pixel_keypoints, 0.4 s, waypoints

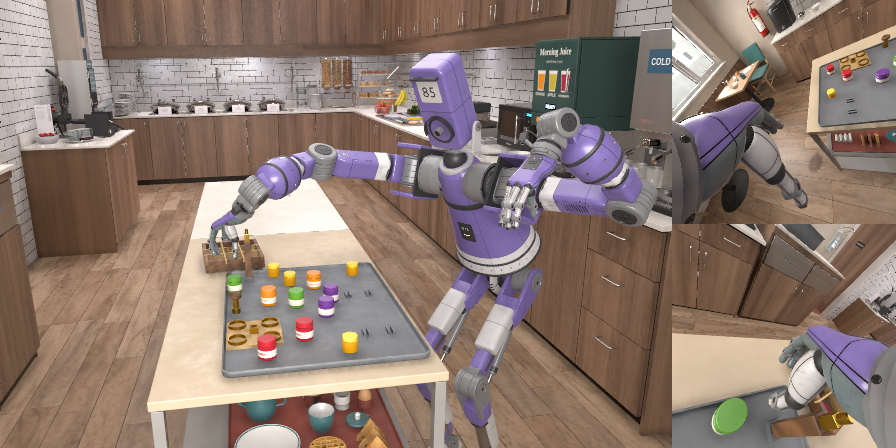R -327 85 1694, -1 96 28, -87 -14 47, 52, tips 14 13 125, 24 81 126, 6 81 125, -10 40 66. L 406 -15 1271, 2 96 27, 75 -19 63, 96, tips 15 12 123, 21 -106 124, 4 -106 125, -13 -107 122. Base. Camera 632, -2 -96 -27

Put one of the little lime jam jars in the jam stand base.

R394493471409555473383551468t500500500i500500500m500500500r500500499 L685409500 B500500500
